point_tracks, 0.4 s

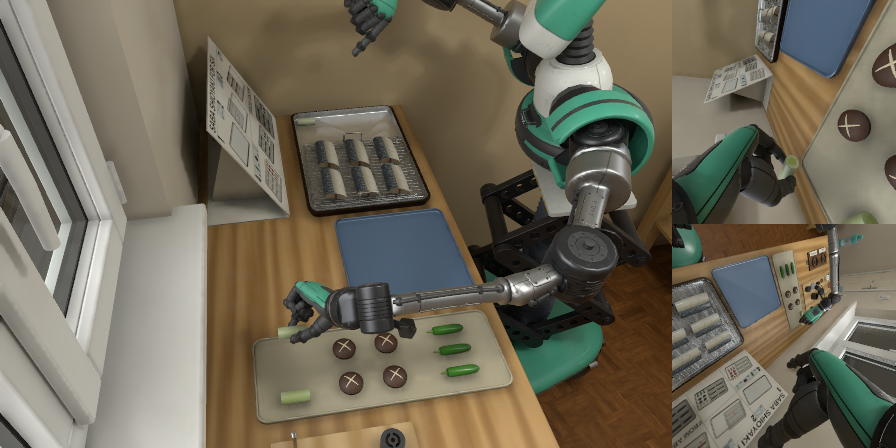R 33 -389 1075, -69 32 65, 12 94 -33, 72, tips 15 -12 123, 15 105 124, 6 43 74, -10 40 66, -21 40 59. L -72 186 960, -63 65 43, 16 65 -74, 7, tips 15 -31 124, 15 -63 125, 7 -44 66, -10 -41 59, -21 -40 53. Base. Camera 890, 0 -72 -70
0: (398.4, -11.1, 0.997)
1: (348.9, 6.8, 1.090)
2: (355.1, 44.8, 1.060)
3: (0.015, -0.012, 0.123)
4: (0.015, 0.105, 0.124)
5: (0.006, 0.043, 0.074)
6: (-0.010, 0.040, 0.066)
7: (-0.021, 0.040, 0.059)
10: (337.2, 288.0, 0.909)
11: (295.1, 335.0, 0.950)
12: (293.4, 322.7, 0.970)
13: (0.015, -0.031, 0.124)
14: (0.015, -0.063, 0.125)
15: (0.007, -0.044, 0.066)
16: (-0.010, -0.041, 0.059)
17: (-0.021, -0.040, 0.053)
base: (0.000, 0.000, 0.000)

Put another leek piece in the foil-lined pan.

0: (397.9, -10.8, 0.997)
1: (348.5, 7.0, 1.091)
2: (354.8, 45.0, 1.061)
10: (336.2, 242.0, 0.982)
11: (296.6, 285.0, 1.028)
12: (295.4, 277.2, 1.042)
13: (0.016, -0.039, 0.122)
14: (0.016, -0.055, 0.123)
15: (0.007, -0.045, 0.063)
16: (-0.010, -0.042, 0.056)
17: (-0.021, -0.041, 0.052)
